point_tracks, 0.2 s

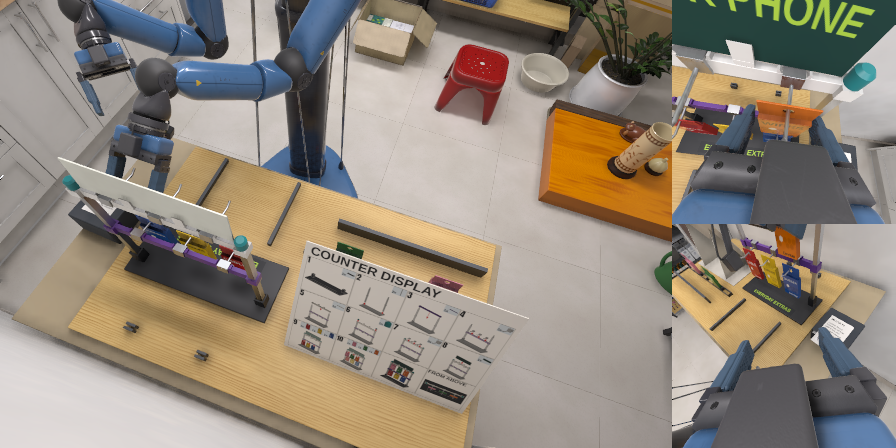R -496 -281 865, 35 92 16, -89 38 -26, 94. L -397 -58 727, -30 94 16, -94 -32 12, 78. Base. Camera 1763, 5 -48 -88
0: (98.1, 50.5, 0.846)
1: (146.4, 94.9, 0.880)
2: (95.5, 109.4, 0.850)
10: (144.7, 133.2, 0.708)
11: (109.3, 185.6, 0.733)
12: (153.3, 201.4, 0.721)
base: (0.000, 0.000, 0.000)

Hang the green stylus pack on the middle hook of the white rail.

0: (98.2, 50.5, 0.846)
1: (146.5, 94.9, 0.880)
2: (95.5, 109.4, 0.850)
10: (145.0, 132.6, 0.708)
11: (109.6, 185.0, 0.733)
12: (153.6, 200.7, 0.721)
